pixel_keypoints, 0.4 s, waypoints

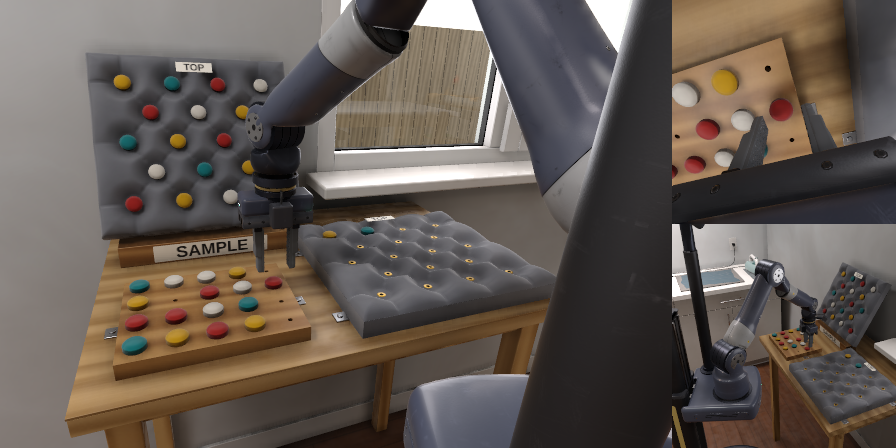R -100 63 684, -5 93 38, 93 -9 36, 41. Base. Camera 359, 5 -93 -37

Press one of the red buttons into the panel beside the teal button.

R437455495419561495455554495 B500500500
